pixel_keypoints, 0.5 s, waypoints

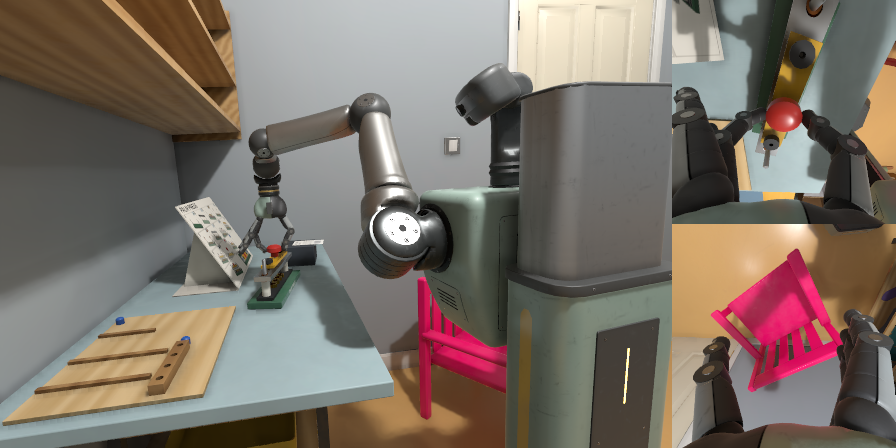R 637 -17 1200, 6 99 15, -96 9 -26, 126, tips 0 -75 145, 23 74 147, 0 74 147, -23 74 147. L -179 65 976, 6 99 15, 99 -8 13, 38, tips 0 28 145, 23 -94 136, 0 -27 147, -23 -88 140. Base. Camera 338, -6 -99 -15

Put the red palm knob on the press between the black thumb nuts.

R678441500694489500660494500 L434469500448529509425533492t500502500i500500500m500499500r500499500 B500500500
